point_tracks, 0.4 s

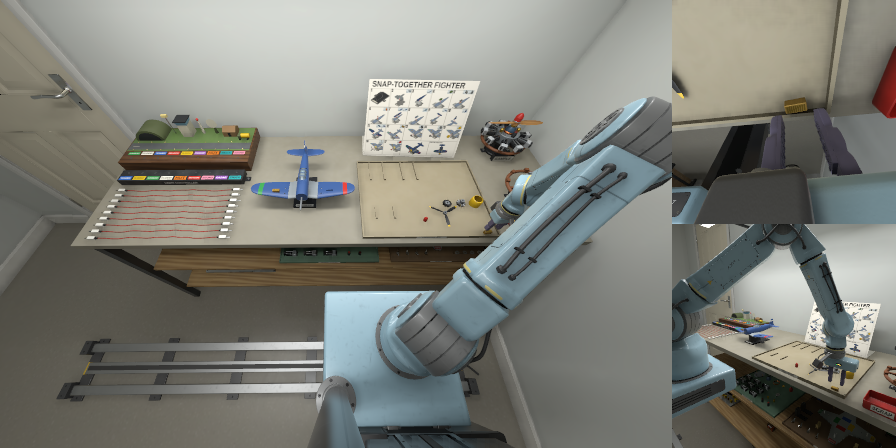R 540 10 786, 0 53 85, 99 -9 6, 31. Base. Camera 722, 0 -53 -85
0: (511.8, 205.6, 0.685)
1: (481.9, 226.5, 0.785)
2: (495.6, 225.3, 0.788)
base: (0.000, 0.000, 0.000)

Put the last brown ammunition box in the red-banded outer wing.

0: (510.4, 206.4, 0.689)
1: (480.9, 227.2, 0.789)
2: (494.6, 225.9, 0.792)
